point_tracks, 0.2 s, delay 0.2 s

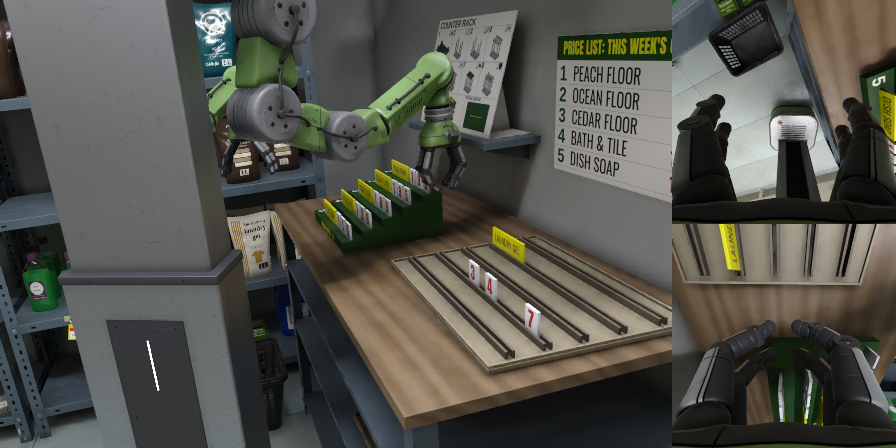R 249 -95 1313, 12 94 32, -96 19 -21, 16, tips 19 -16 147, 18 16 146, -18 16 146, -18 -16 147. L -255 -160 1651, 9 95 31, 98 -2 -22, 126, tips 18 74 147, 18 -74 147, -18 -74 147, -18 74 147. Base. Camera 503, -9 -95 -31
0: (437.8, 132.0, 1.275)
1: (448.1, 181.2, 1.316)
2: (433.8, 183.9, 1.309)
3: (0.019, -0.016, 0.147)
4: (0.018, 0.016, 0.146)
5: (-0.018, 0.016, 0.146)
6: (-0.018, -0.016, 0.147)
10: (243.2, 128.5, 1.614)
11: (272.4, 167.9, 1.635)
12: (225.8, 170.0, 1.667)
13: (0.018, 0.074, 0.147)
14: (0.018, -0.074, 0.147)
15: (-0.018, -0.074, 0.147)
16: (-0.018, 0.074, 0.147)
base: (0.000, 0.000, 0.000)

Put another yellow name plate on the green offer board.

0: (439.2, 141.2, 1.277)
1: (449.5, 190.2, 1.318)
2: (435.2, 193.0, 1.310)
10: (243.4, 128.6, 1.615)
11: (272.6, 168.0, 1.636)
12: (226.1, 170.2, 1.668)
